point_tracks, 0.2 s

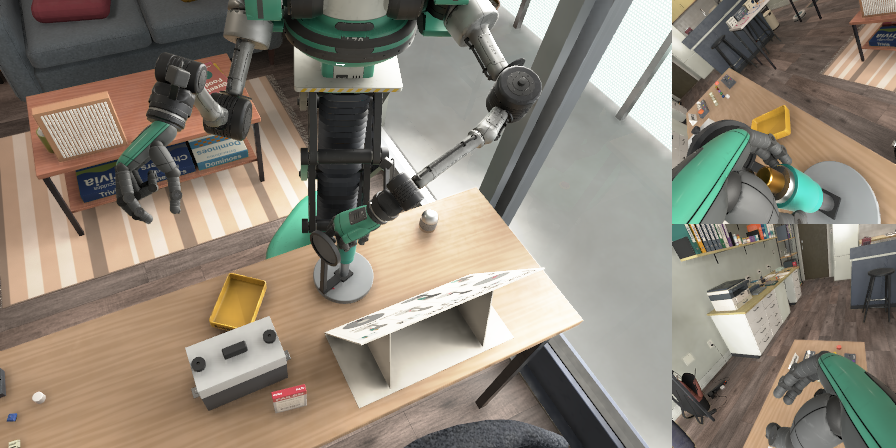R -274 -22 765, 31 94 14, -89 34 -31, 27, tips 15 26 125, 24 67 126, 7 68 126, -10 40 66, -21 39 59. L 26 41 1150, -4 58 81, 99 -6 9, 50, tips 15 -13 124, 24 -79 125, 6 -79 125, -10 -42 57, -22 -41 52. Base. Camera 1109, 4 -59 -80
0: (130.5, 134.6, 0.748)
1: (173.8, 204.2, 0.772)
2: (143.5, 214.1, 0.757)
3: (0.015, 0.026, 0.125)
4: (0.024, 0.067, 0.126)
5: (0.007, 0.068, 0.126)
6: (-0.010, 0.040, 0.066)
7: (-0.021, 0.039, 0.059)
10: (349.7, 209.8, 1.052)
11: (361.2, 239.8, 1.153)
12: (331.3, 241.7, 1.147)
13: (0.015, -0.013, 0.124)
14: (0.024, -0.079, 0.125)
15: (0.006, -0.079, 0.125)
16: (-0.010, -0.042, 0.057)
17: (-0.022, -0.041, 0.052)
base: (0.000, 0.000, 0.000)

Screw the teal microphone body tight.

0: (129.8, 135.1, 0.748)
1: (173.2, 204.6, 0.772)
2: (142.6, 214.6, 0.757)
3: (0.015, 0.026, 0.124)
5: (0.007, 0.069, 0.125)
10: (349.7, 209.8, 1.053)
11: (360.0, 235.8, 1.161)
12: (331.9, 246.2, 1.140)
13: (0.016, -0.013, 0.124)
14: (0.024, -0.081, 0.125)
15: (0.006, -0.081, 0.125)
16: (-0.010, -0.040, 0.063)
17: (-0.021, -0.040, 0.057)
